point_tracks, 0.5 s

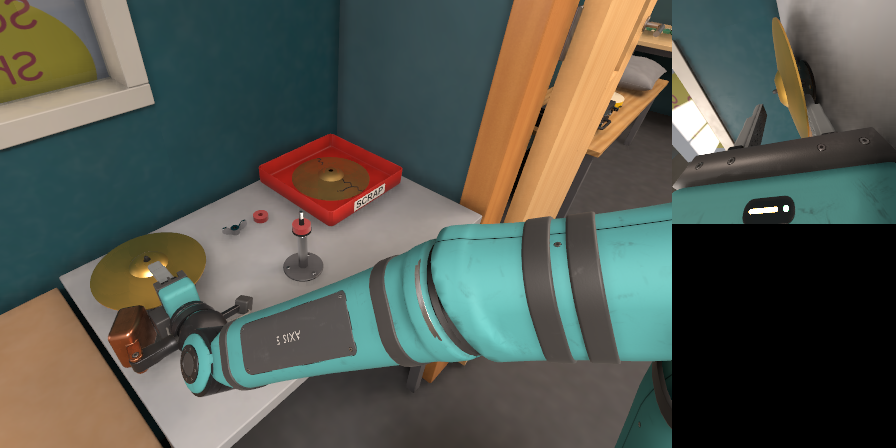R -297 100 698, -64 -36 68, 10 84 53, 52. Camera 587, 2 -77 -64
0: (189.2, 317.8, 0.616)
1: (154.4, 265.1, 0.679)
2: (168.0, 297.4, 0.717)

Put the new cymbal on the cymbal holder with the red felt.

0: (189.6, 318.3, 0.616)
1: (159.7, 277.2, 0.692)
2: (163.5, 286.3, 0.703)
